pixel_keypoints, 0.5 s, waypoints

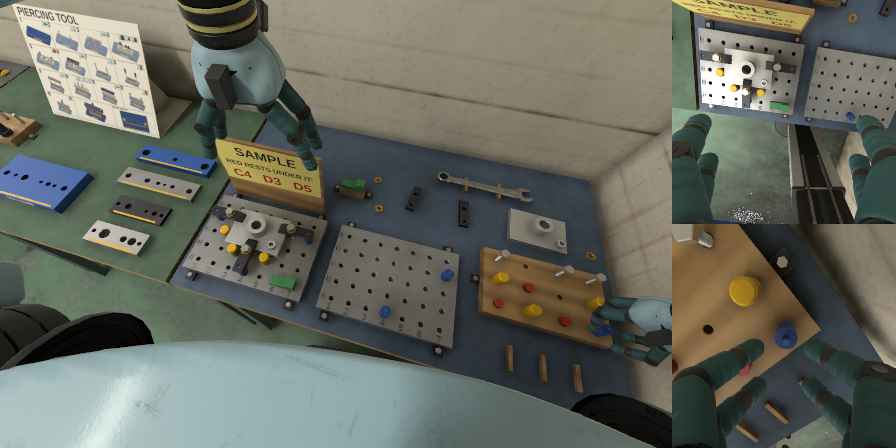R 531 207 522, 0 49 87, 56 72 -41, 31, tips 19 -23 131, 19 24 131, -19 23 131, -19 -23 131. L -95 -102 354, 0 49 87, 99 13 -7, 112, tips 19 66 131, 19 -66 131, -19 -66 131, -19 66 131. Base. Camera 635, 0 -49 -87

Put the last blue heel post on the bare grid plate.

R824650555752649542773678548i500500500m500500500r500500499 L396237500476390500379374500 B500500500
